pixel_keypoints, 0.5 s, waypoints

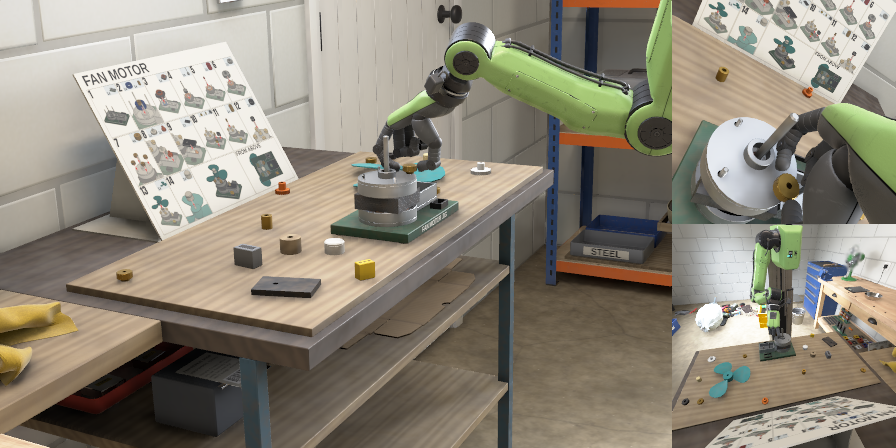R 116 -80 1606, 3 96 29, -72 -18 67, 11, tips 8 29 106, 27 65 109, 6 45 70, -10 42 62. Base. Camera 491, -4 -96 -29

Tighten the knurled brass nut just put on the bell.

R571310500577424502568422498t502509499i499490498m500500500r500500500 B500500500
